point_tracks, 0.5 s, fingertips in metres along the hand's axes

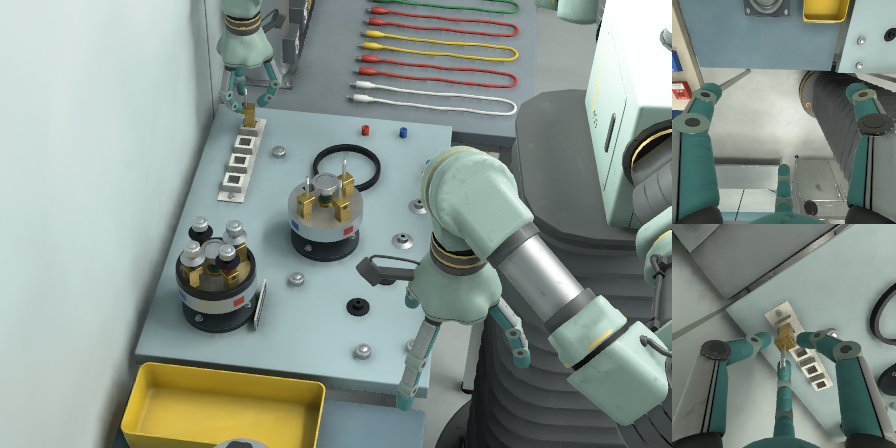R -156 -223 1921, -1 71 70, 38 65 -65, 35, tips 0 -26 146, 22 13 147, -22 13 147. L 122 138 1201, -1 72 70, -40 -64 65, 142, tips 0 82 147, 71 -41 147, -71 -41 147. Base. Camera 1266, 2 -71 -70
0: (243.2, 39.7, 1.837)
1: (241.1, 87.4, 1.939)
2: (251.4, 105.4, 1.903)
3 thumb: (0.000, -0.026, 0.146)
4 index: (0.022, 0.013, 0.147)
5 middle: (-0.022, 0.013, 0.147)
10: (455.5, 274.5, 1.117)
11: (412.5, 298.3, 1.254)
12: (481.8, 404.5, 1.148)
13 thumb: (0.000, 0.082, 0.147)
14 index: (0.071, -0.041, 0.147)
15 middle: (-0.071, -0.041, 0.147)
base: (0.000, 0.000, 0.000)

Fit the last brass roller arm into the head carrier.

0: (243.4, 43.1, 1.841)
1: (241.2, 90.5, 1.943)
2: (251.5, 108.5, 1.908)
3 thumb: (0.000, -0.025, 0.146)
4 index: (0.021, 0.013, 0.146)
10: (455.6, 274.3, 1.117)
11: (412.5, 298.2, 1.254)
12: (481.9, 404.3, 1.148)
